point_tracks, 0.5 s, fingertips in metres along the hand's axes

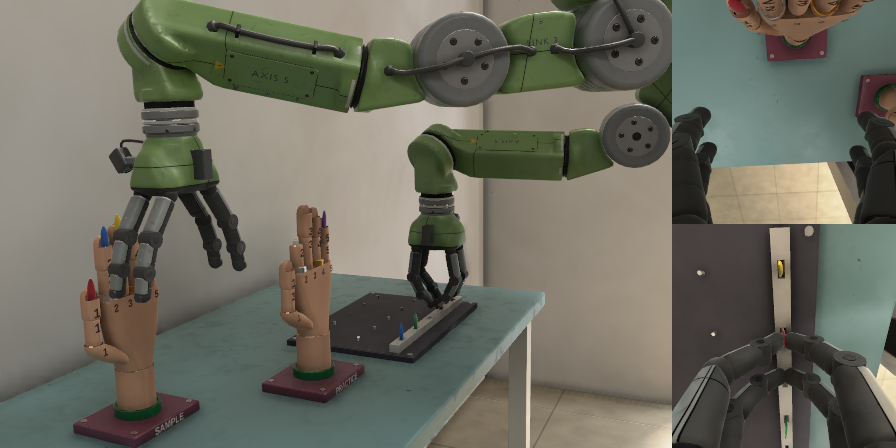R 176 128 1266, 4 98 17, 88 5 -47, 0, tips 19 -6 147, 18 7 147, -18 6 145, -18 -5 146. L -169 53 801, 4 99 16, 54 -16 83, 126, tips 18 74 147, 18 -74 147, -18 -74 147, -18 74 147. Base. Camera 1185, -3 -99 -16
0: (436.0, 228.5, 1.245)
1: (431.3, 296.2, 1.270)
2: (442.3, 297.3, 1.261)
3 thumb: (0.019, -0.006, 0.147)
4 index: (0.018, 0.007, 0.147)
5 middle: (-0.018, 0.006, 0.145)
6 ring: (-0.018, -0.005, 0.146)
10: (172.9, 161.6, 0.782)
11: (225.2, 257.9, 0.862)
12: (129.8, 286.5, 0.741)
13 thumb: (0.018, 0.074, 0.147)
14 index: (0.018, -0.074, 0.147)
15 middle: (-0.018, -0.074, 0.147)
16 ring: (-0.018, 0.074, 0.147)
base: (0.000, 0.000, 0.000)

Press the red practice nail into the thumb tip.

0: (430.8, 209.3, 1.212)
1: (426.0, 279.1, 1.237)
2: (437.4, 280.2, 1.227)
3 thumb: (0.019, 0.004, 0.142)
4 index: (0.018, -0.007, 0.141)
5 middle: (-0.018, -0.005, 0.140)
6 ring: (-0.018, 0.006, 0.141)
10: (172.9, 161.6, 0.782)
11: (225.2, 257.8, 0.862)
12: (129.8, 286.6, 0.741)
